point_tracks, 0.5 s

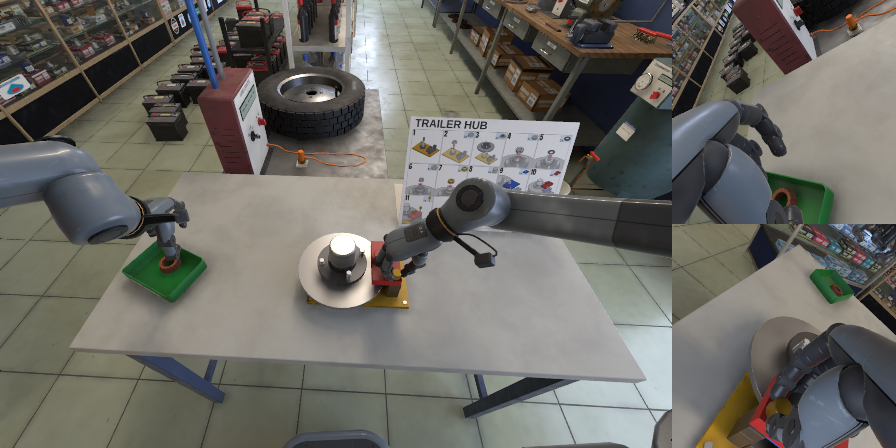R 133 104 595, 0 66 76, -100 1 0, 11, tips 16 34 123, 25 62 124, 6 61 124, -14 42 56. L -320 31 566, 0 65 76, 29 73 -62, 29, tips 18 -16 108, 27 -78 109, 6 -44 75, -13 -40 66. Head -2 49. Camera 1483, 0 -66 -75
0: (407.9, 236.9, 0.505)
1: (404.1, 271.5, 0.595)
2: (389.9, 271.6, 0.595)
3: (0.016, 0.034, 0.123)
4: (0.025, 0.062, 0.124)
5: (0.006, 0.061, 0.124)
6: (-0.014, 0.042, 0.056)
10: (147.8, 195.2, 0.475)
11: (176.9, 247.5, 0.551)
12: (178.4, 229.2, 0.581)
13: (0.018, -0.016, 0.108)
14: (0.027, -0.078, 0.109)
15: (0.006, -0.044, 0.075)
16: (-0.013, -0.040, 0.066)
head: (-0.037, 0.851)

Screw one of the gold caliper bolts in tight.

0: (407.3, 237.2, 0.503)
1: (404.2, 274.3, 0.590)
2: (388.0, 269.5, 0.598)
3: (0.016, 0.032, 0.123)
4: (0.025, 0.063, 0.124)
5: (0.006, 0.062, 0.124)
6: (-0.013, 0.042, 0.057)
10: (147.4, 195.2, 0.475)
11: (176.7, 247.5, 0.551)
12: (178.1, 229.2, 0.581)
13: (0.018, -0.015, 0.108)
